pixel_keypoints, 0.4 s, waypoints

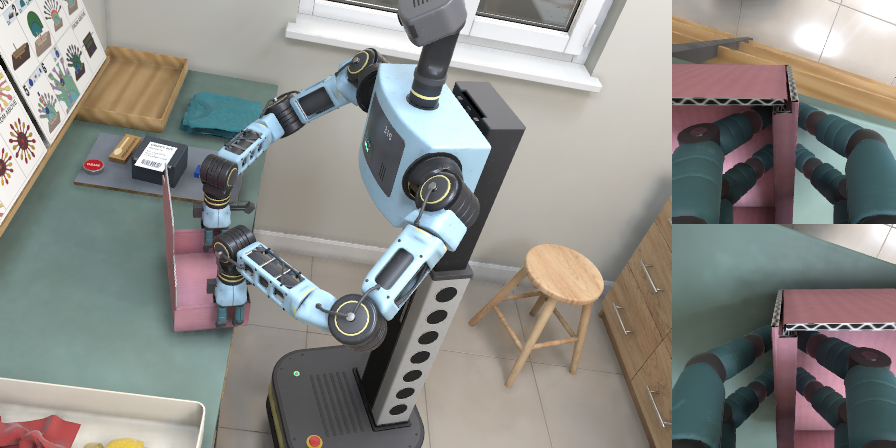R -302 48 1615, -18 75 64, 26 66 -70, 4, tips 19 -9 131, 19 11 131, -19 11 131, -19 -9 131. L -240 208 1445, -18 75 64, 26 66 -71, 4, tips 18 10 130, 19 -10 130, -19 -10 130, -19 10 130. Base. Camera 1960, 18 -75 -64

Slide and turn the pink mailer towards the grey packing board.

R380472500377524498377531501t500514493i500482491m500480490r500517491 L395583500391643502390635499t500488494i500519491m500517492r500483492 B517404587
